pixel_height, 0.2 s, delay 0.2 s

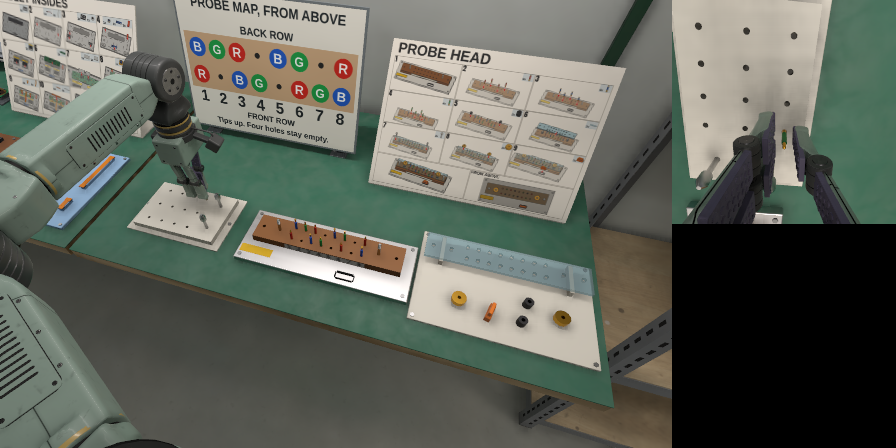R -292 567 566, 0 100 0, 21 0 98, 15. Base. Camera 621, -1 77 63, 100 1 0

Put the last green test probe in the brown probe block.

R199188046501500500485 B500500500
